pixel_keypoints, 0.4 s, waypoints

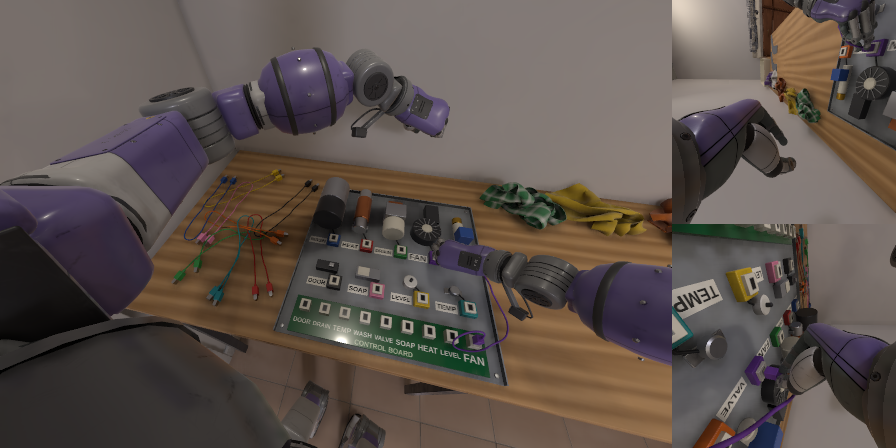R 279 69 587, 14 -15 98, -98 -13 12, 0, tips 13 39 123, 16 55 125, 6 44 68, -10 41 60. L 211 -219 531, 36 -14 92, -88 -37 29, 12, tips 15 -27 124, 15 -66 125, 7 -44 75, -10 -41 66. Base. Head 28 52. Camera 1406, 0 -61 -79

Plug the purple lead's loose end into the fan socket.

R623564514611543510600541513t504512496i502487495m500500497r500501497 L589339502582359500593362504t500500500i500500500m500501499r500500500 B500500500
